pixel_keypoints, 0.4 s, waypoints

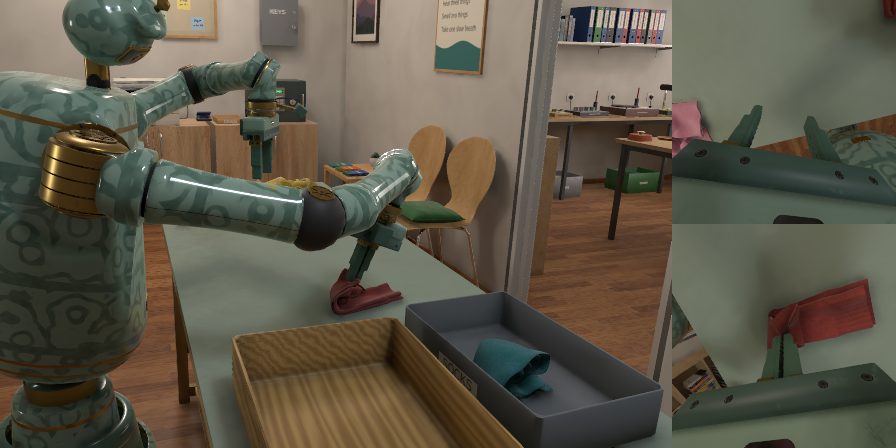R 34 97 1139, -38 91 14, 86 29 43, 3. L -163 -118 1334, -2 96 28, -20 27 -94, 60. Base. Camera 469, 2 -96 -28

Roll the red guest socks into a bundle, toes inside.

R543489503514575503522577501 L425337500 B500500500
